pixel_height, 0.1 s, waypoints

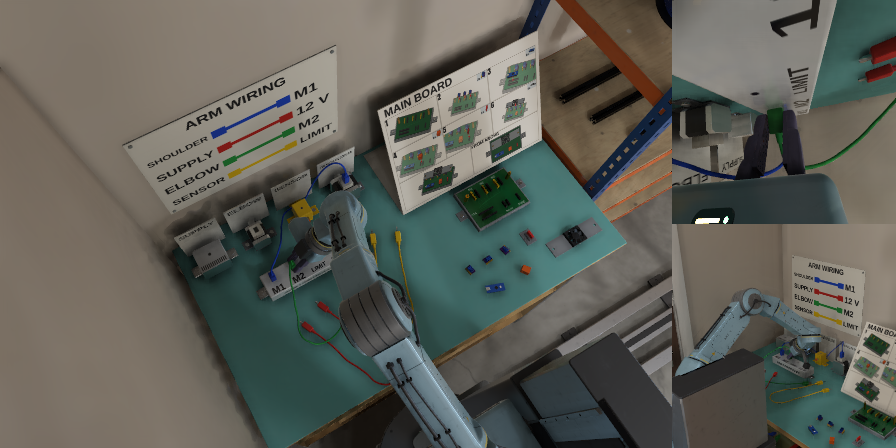R -104 1253 404, -55 77 -33, 49 -2 -87, 16. Base. Camera 1306, -1 93 38, 100 1 0

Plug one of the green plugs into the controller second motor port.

R297265055500500501511 B500500500
